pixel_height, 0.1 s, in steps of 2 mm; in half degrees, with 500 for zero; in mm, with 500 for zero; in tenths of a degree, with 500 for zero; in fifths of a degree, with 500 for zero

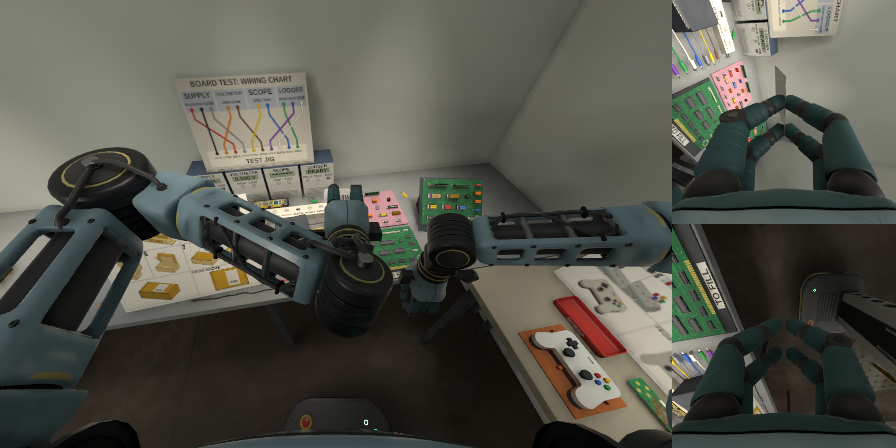R 176 498 211, 0 100 0, 0 0 -100, 3, tips 19 -10 131, 19 9 131, -19 10 131, -19 -10 131. L 14 284 311, -1 31 95, 0 -95 31, 0, tips 18 6 130, 19 -4 130, -19 -5 130, -19 6 130. Base. Head 0 48. Camera 1458, 0 75 67, 100 0 0

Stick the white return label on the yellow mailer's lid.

R412299480500500500499t500500500i500500500m500500500r500500500 L347196593500502500500t500487493i500520488m500521487r500477486 B500500500
